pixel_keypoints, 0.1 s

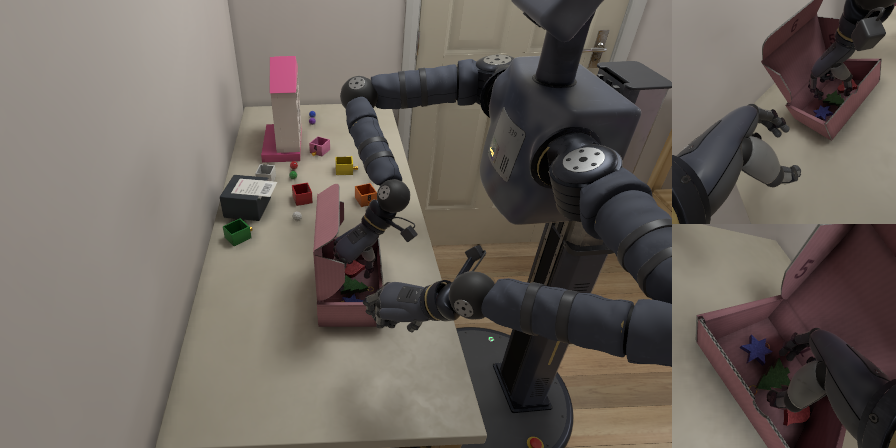R 40 128 1146, 2 79 62, -91 27 -32, 56, tips 15 11 124, 24 82 125, 6 82 125, -10 40 66, -21 39 60. L 112 180 932, -6 62 78, 89 39 -24, 55, tips 15 -12 124, 24 -81 126, 6 -82 125, -10 -40 66, -21 -39 59. Base. Camera 849, -2 -79 -62

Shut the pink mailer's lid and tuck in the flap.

R516511489531562490499578488t500500500i500501500m500500500r500500500l500500500 L568589500576652499538625501t500499500i500500500m500500500r500500500l500500499 B500500500
